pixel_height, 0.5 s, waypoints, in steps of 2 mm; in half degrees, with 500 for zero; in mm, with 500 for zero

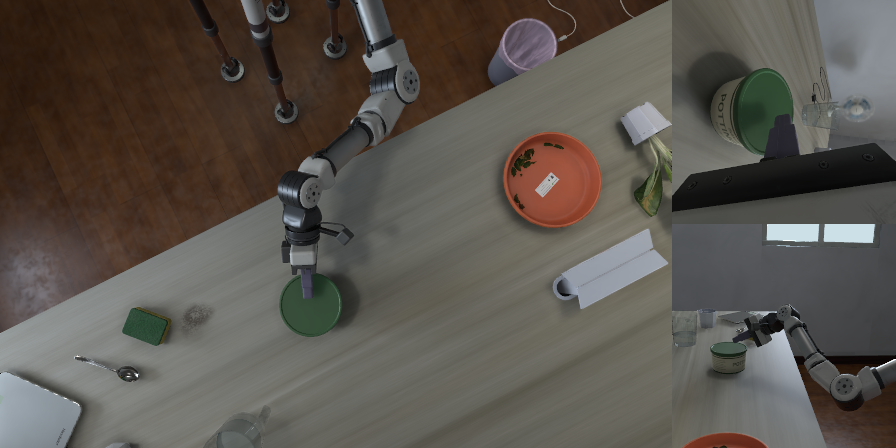R -58 924 -56, 4 49 -87, 1 -87 -49, 0. Camera 1750, 0 100 9, 100 0 0

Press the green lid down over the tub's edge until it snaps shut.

R310304411515506502500
